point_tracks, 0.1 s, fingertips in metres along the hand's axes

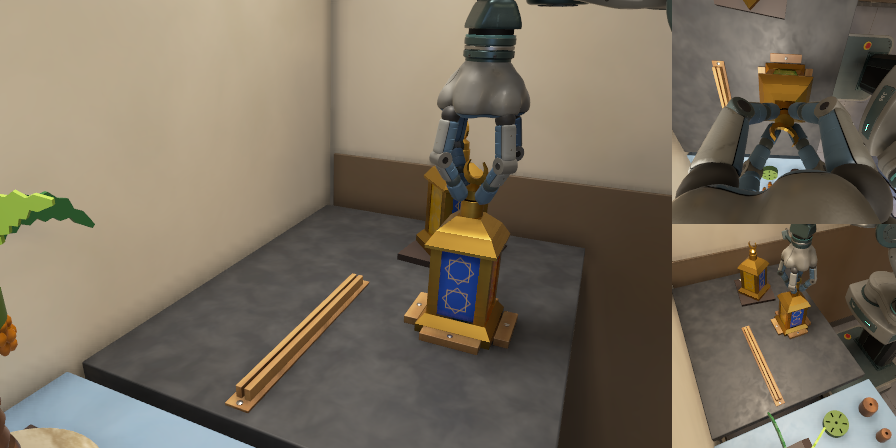R 181 -50 702, -2 93 36, 37 34 -87, 23, tips 0 -21 158, 21 0 158, 0 21 158, -20 0 158. Base. Camera 414, 1 -93 -36
0: (483.3, 91.9, 0.659)
1: (463.5, 180.9, 0.720)
2: (482.7, 189.9, 0.683)
3 thumb: (0.000, -0.021, 0.158)
4 index: (0.021, 0.000, 0.158)
5 middle: (0.000, 0.021, 0.158)
6 ring: (-0.020, 0.000, 0.158)
base: (0.000, 0.000, 0.000)

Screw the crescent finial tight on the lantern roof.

0: (483.7, 92.1, 0.659)
1: (470.2, 182.6, 0.714)
2: (475.7, 188.3, 0.690)
3 thumb: (0.000, -0.014, 0.155)
4 index: (0.011, 0.000, 0.154)
5 middle: (0.000, 0.010, 0.154)
6 ring: (-0.011, 0.000, 0.154)
